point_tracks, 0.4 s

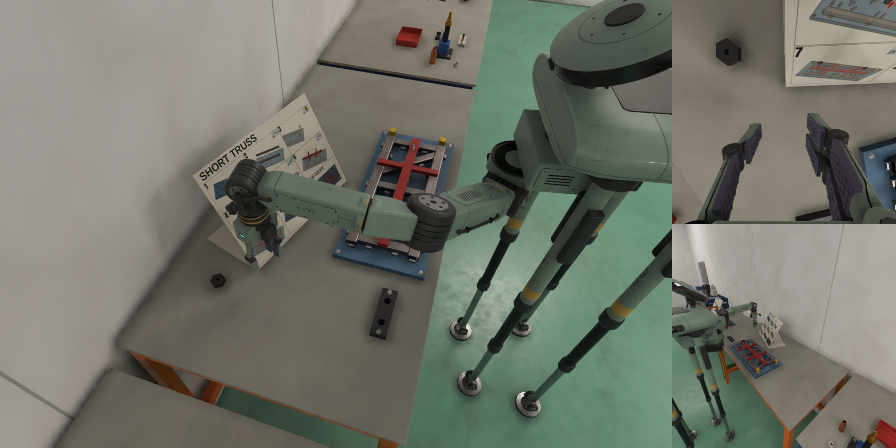R -174 78 1005, 1 65 76, 61 -61 52, 53. Base. Camera 919, 0 -65 -76
0: (255.3, 222.8, 0.914)
1: (252.0, 265.3, 0.986)
2: (273.1, 245.7, 1.024)
base: (0.000, 0.000, 0.000)

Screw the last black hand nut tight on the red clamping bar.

0: (255.4, 222.5, 0.915)
1: (252.1, 264.9, 0.987)
2: (273.2, 245.4, 1.024)
base: (0.025, 0.071, -0.053)
